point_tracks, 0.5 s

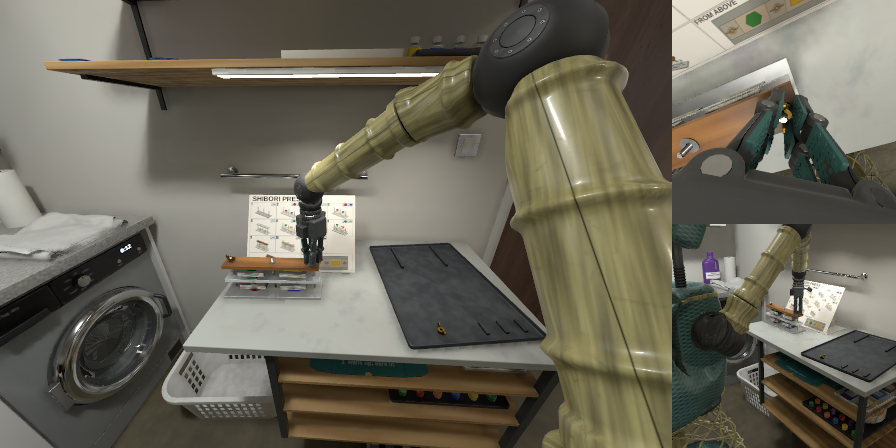R -73 109 722, 0 91 42, 77 26 -58, 12. Base. Camera 539, 0 -91 -42
0: (310.4, 223.1, 0.672)
1: (308.7, 255.1, 0.732)
2: (315.9, 258.7, 0.713)
base: (0.000, 0.000, 0.000)

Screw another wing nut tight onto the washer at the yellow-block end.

0: (310.2, 223.1, 0.673)
1: (306.8, 254.2, 0.737)
2: (317.5, 259.7, 0.708)
